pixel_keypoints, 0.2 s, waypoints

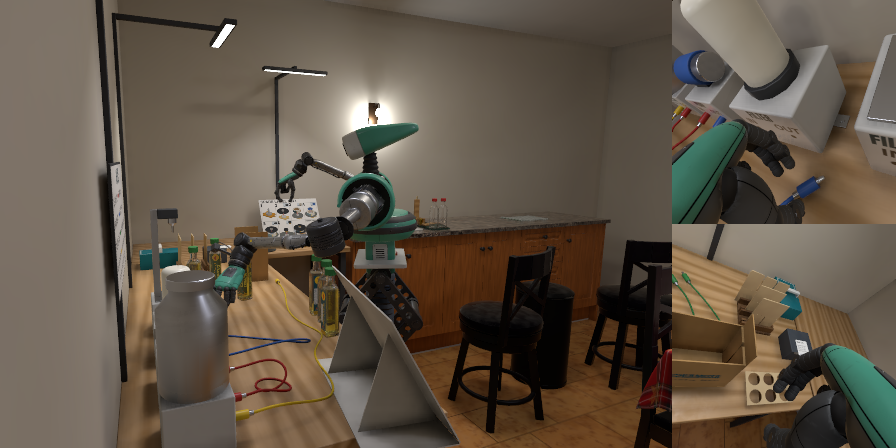R -243 -118 2116, -1 99 15, -99 -3 15, 32, tips 14 23 124, 24 70 125, 6 70 126, -10 40 66, -22 39 59. L -355 265 1359, -10 98 15, 29 -11 95, 32, tips 15 -23 124, 24 -70 125, 6 -70 125, -10 -40 66, -22 -40 60. Base. Camera 547, 1 -99 -15

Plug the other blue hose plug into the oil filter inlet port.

R449425500455462500443462501t500500500r500500500l501500499 L386585500388637503379646495t500501500m500500500r500499500l500500500 B500500500
